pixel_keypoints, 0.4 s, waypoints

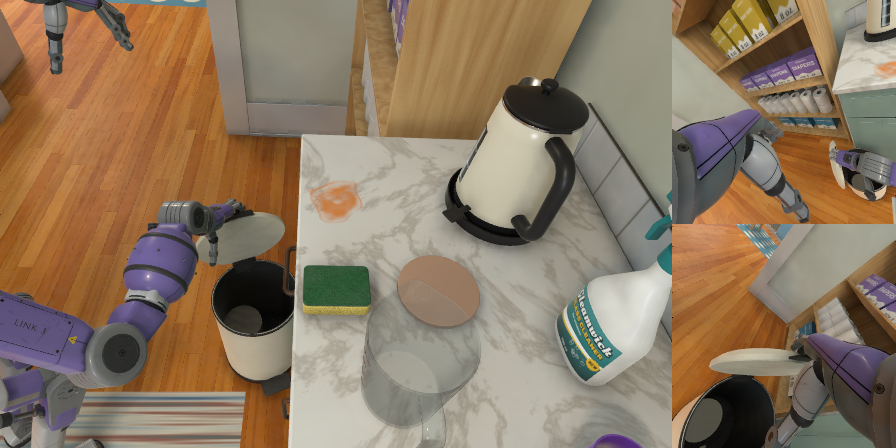R -271 36 1089, 15 66 74, 16 -75 64, 96, tips 15 -33 110, 21 126 110, 4 128 111, -13 127 108. L -394 -275 719, -6 64 76, -69 53 -50, 96, tips 15 12 123, 21 -106 124, 4 -106 125, -13 -107 122. Camera 1448, 6 -64 -76

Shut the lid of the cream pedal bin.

R380517468388596469403537472t500500500m499499500r500500500 L227135500
